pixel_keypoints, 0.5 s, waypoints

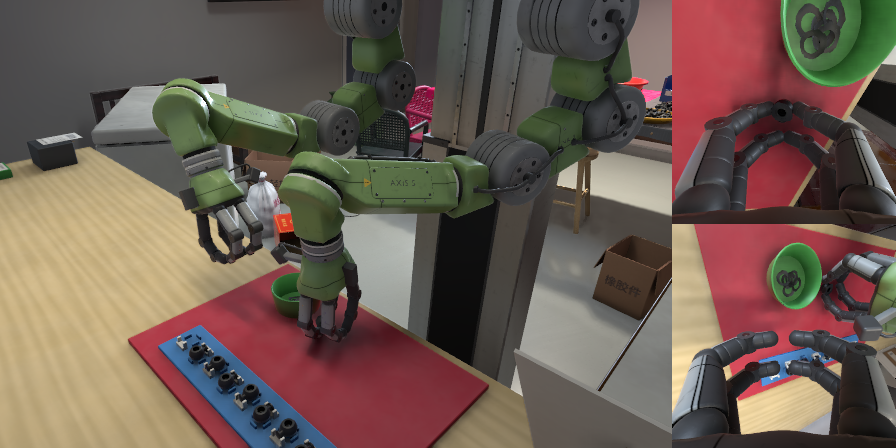R -157 59 766, 32 94 14, 64 -10 -76, 10, tips 19 -13 130, 18 13 131, -18 13 130, -18 -12 130. L -3 162 746, 10 83 55, 49 -52 70, 17, tips 19 16 146, 18 -17 145, -18 -6 143, -18 7 142. Base. Camera 508, 0 -89 -45

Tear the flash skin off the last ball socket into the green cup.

R377448500t500500500i500500500m500500500r500500500 L486541542500640495493650506t500492497i500512496m500503499r500497499 B500500500
